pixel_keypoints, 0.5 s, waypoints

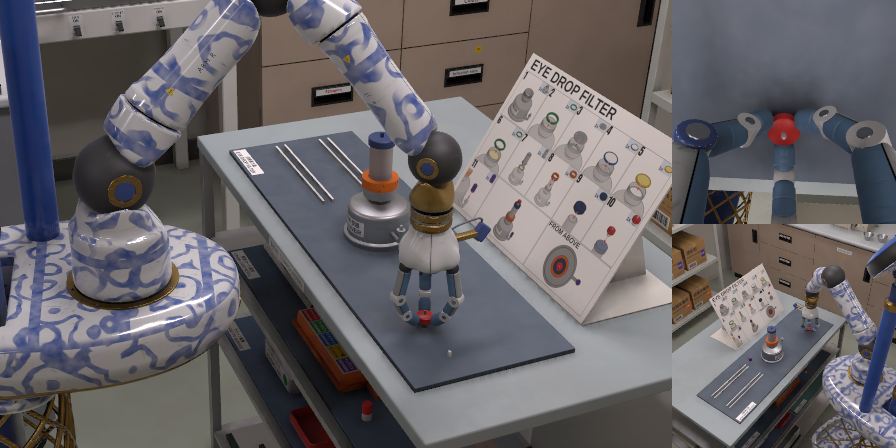R 131 130 1647, -1 87 49, -3 48 -87, 20, tips 0 -18 146, 15 9 146, -16 9 146. Base. Camera 949, 2 -87 -49

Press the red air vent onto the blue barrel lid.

R593511495588611491588625500t500520489i475486481m526485482 B500500500
